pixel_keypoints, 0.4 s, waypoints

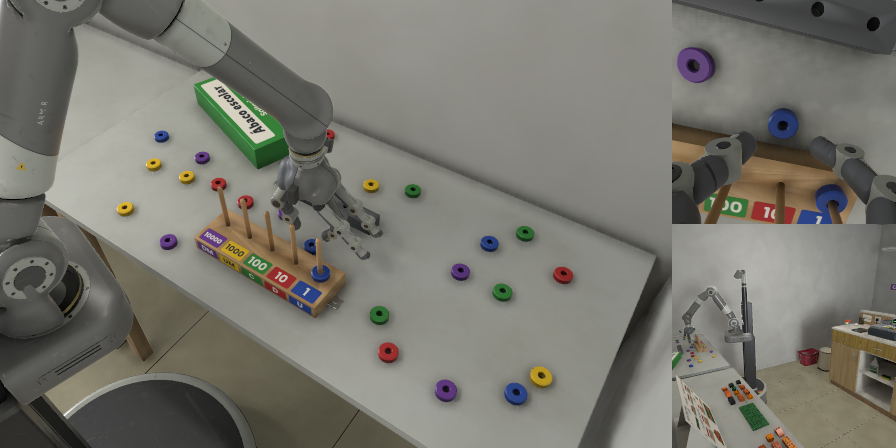R -49 5 1104, 1 69 73, 91 30 -30, 47, tips 0 -37 176, 30 125 157, 0 34 178, -30 125 157. Base. Camera 880, -2 -68 -73

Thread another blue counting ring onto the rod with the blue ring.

R472454522459510521492526520t500500500i500500500m500500500r500500500
